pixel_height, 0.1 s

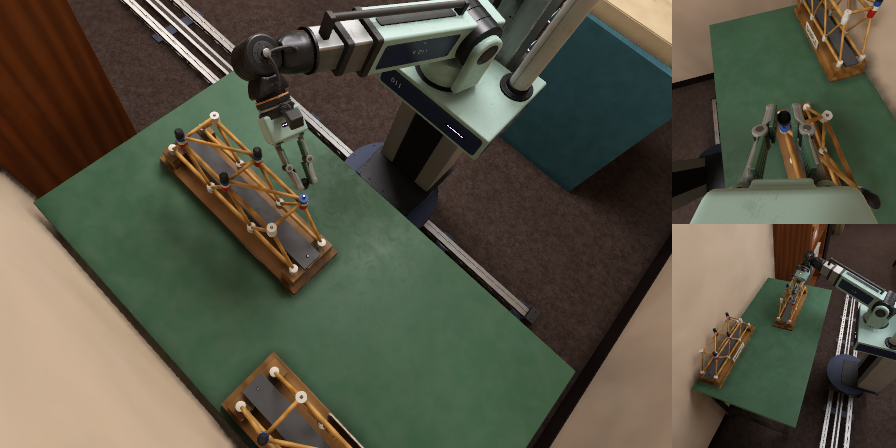R 30 731 390, 42 61 -68, -86 1 -52, 17. Base. Camera 1012, 12 92 38, 99 -12 0

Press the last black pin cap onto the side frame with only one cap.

R302187248501500501483 B500500500
